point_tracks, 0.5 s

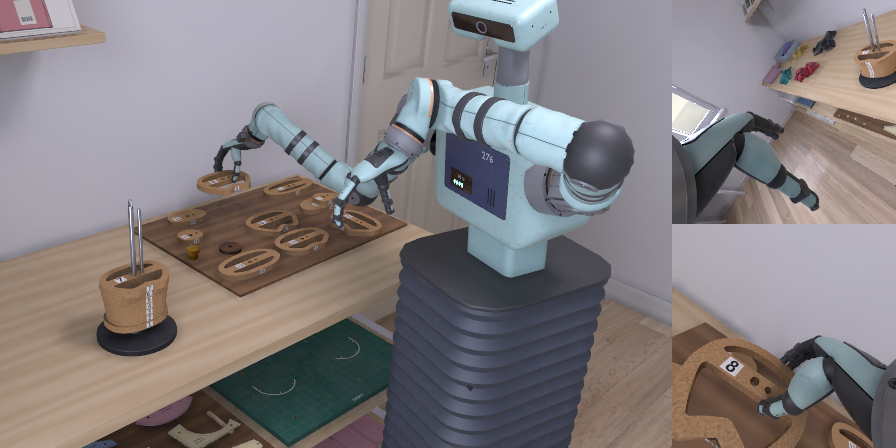R -288 -131 2041, -25 94 24, -71 -35 62, 52, tips 13 6 105, 18 72 105, 3 70 105. L 45 -17 1248, -6 90 42, 86 -17 48, 81, tips 13 10 103, 18 -89 104, 3 -90 105. Base. Camera 1668, 6 -90 -42
0: (235.3, 128.8, 2.012)
1: (233.7, 177.4, 2.019)
2: (216.6, 168.8, 2.063)
3: (0.013, 0.006, 0.105)
4: (0.018, 0.072, 0.105)
5: (0.003, 0.070, 0.105)
10: (369.1, 141.6, 1.197)
11: (389.0, 207.7, 1.272)
12: (336.1, 217.8, 1.224)
13: (0.013, 0.010, 0.103)
14: (0.018, -0.089, 0.104)
15: (0.003, -0.090, 0.105)
base: (0.000, 0.000, 0.000)

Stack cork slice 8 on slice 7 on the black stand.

0: (221.4, 119.3, 1.894)
1: (218.4, 170.0, 1.904)
2: (203.9, 163.1, 1.939)
3: (0.014, 0.027, 0.103)
4: (0.017, 0.057, 0.104)
5: (0.004, 0.062, 0.104)
10: (369.2, 141.5, 1.197)
11: (389.0, 207.6, 1.272)
12: (336.1, 217.6, 1.224)
